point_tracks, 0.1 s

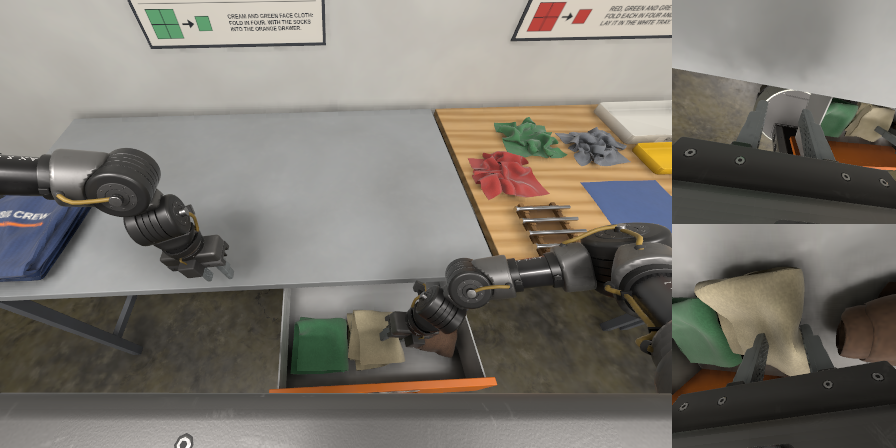R 146 290 732, -32 56 76, 95 15 29, 41. L -264 113 638, 14 57 81, 99 -12 -8, 39. Base. Head 0 54. Camera 1486, 0 -58 -81
0: (416.3, 321.3, 0.640)
1: (380.8, 334.8, 0.723)
2: (401.6, 335.6, 0.740)
10: (187.9, 246.0, 0.541)
11: (230.3, 271.6, 0.636)
12: (205.2, 274.5, 0.641)
base: (0.000, 0.000, 0.000)
head: (0.001, 0.950)

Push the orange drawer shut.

0: (416.2, 320.4, 0.635)
1: (382.8, 334.5, 0.721)
2: (404.3, 335.0, 0.736)
head: (0.002, 0.949)
